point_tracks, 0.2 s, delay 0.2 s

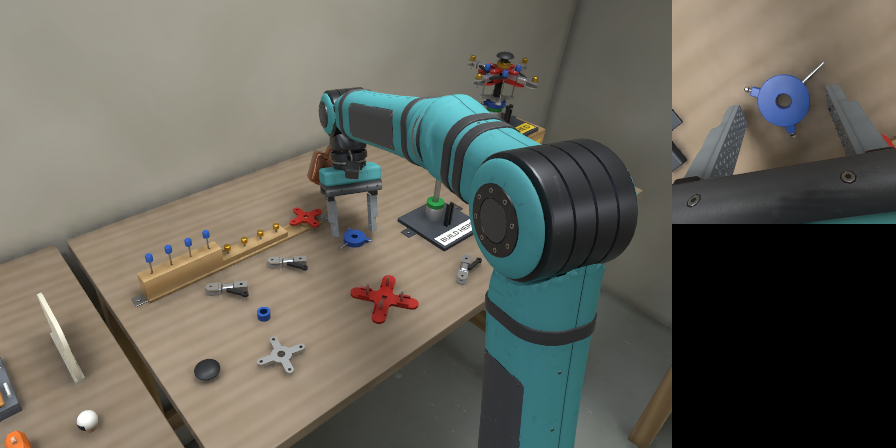R 35 6 1048, 8 95 30, -96 15 -24, 66. Camera 1499, 2 -81 -59
0: (348.5, 166.1, 1.012)
1: (373.4, 222.8, 1.058)
2: (331.6, 229.6, 1.038)

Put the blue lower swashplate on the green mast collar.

0: (348.2, 171.7, 1.019)
1: (372.8, 227.7, 1.066)
2: (331.3, 234.5, 1.045)
